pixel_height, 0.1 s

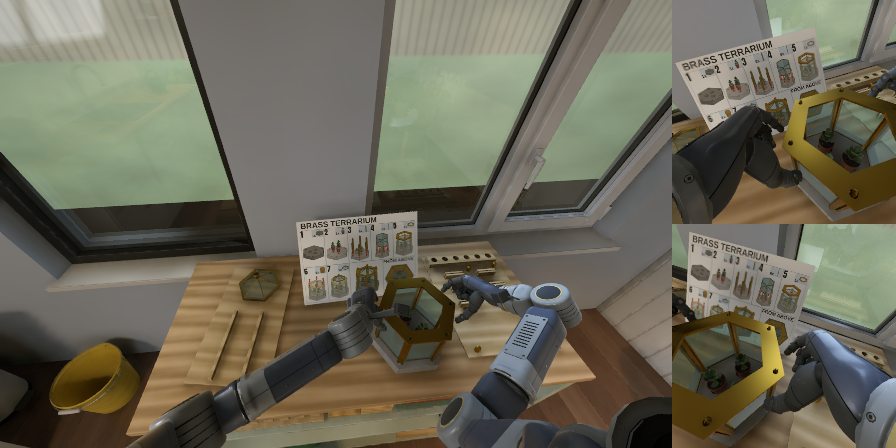R 326 630 387, -45 89 0, -12 -6 99, 53, tips 16 -1 125, 15 91 125, 6 44 74, -10 40 66, -22 39 60. L 118 631 359, 45 89 12, 13 7 -99, 46, tips 15 -5 124, 15 -89 125, 6 -44 74, -10 -40 65, -21 -39 59. Base. Camera 803, 0 65 76, 100 0 0

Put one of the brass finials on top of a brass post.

R454301173500500500498t499502500i500500500m500500500r500500499l500500500 L375311172500500500505t500503500i500497500m500500500r500500500l501501501 B500500500
